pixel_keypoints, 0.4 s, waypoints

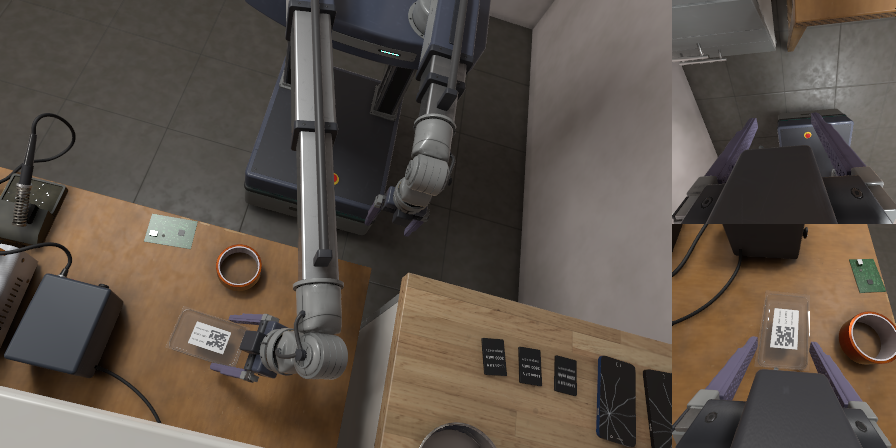R -193 211 815, -72 10 69, 27 -87 41, 77. L 116 4 1017, -18 37 91, -96 -27 -8, 80. Camera 892, 18 -37 -91

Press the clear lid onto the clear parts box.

R430682503383711511400643504 L568468500
